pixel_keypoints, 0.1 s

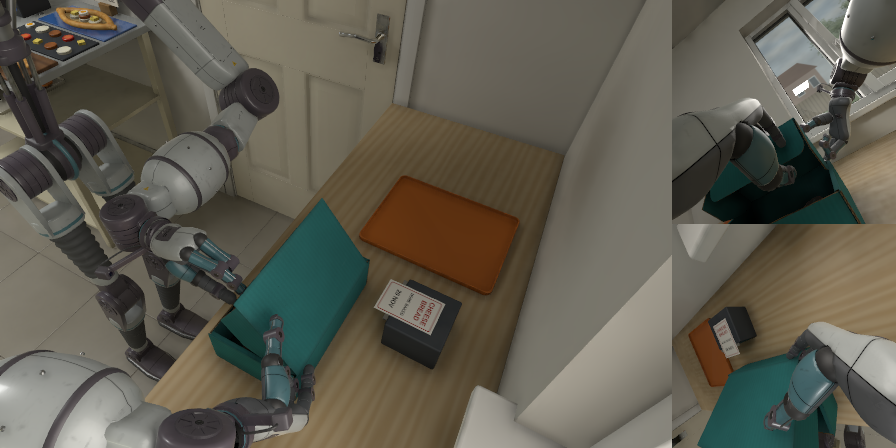R -68 204 694, 10 -60 80, 36 77 53, 71, tips 21 -4 153, 21 120 155, 9 54 93. L -175 113 736, 74 66 12, -48 39 79, 23, tips 21 -28 153, 22 -88 155, 9 -54 93. Base. Camera 783, 3 -68 -74

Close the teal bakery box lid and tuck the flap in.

R438793504441663511467713502t500501500i499497500m500500499 L342530505392605512401595508t500500500i499497500m500500500 B500500500
